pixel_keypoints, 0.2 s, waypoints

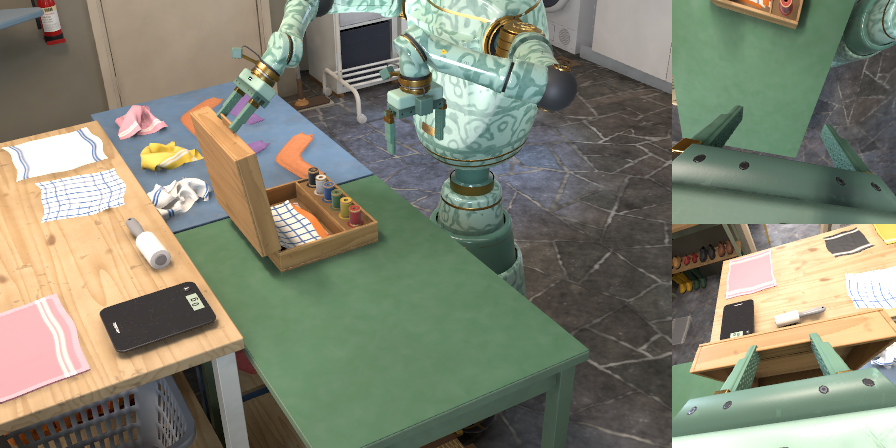R -250 -242 1969, -63 77 6, -47 -44 77, 70. L 171 -179 1816, 6 85 53, 89 -29 37, 109. Base. Camera 1966, -5 -85 -52

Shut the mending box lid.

R429281502404350504391332501 L578297500 B500500500
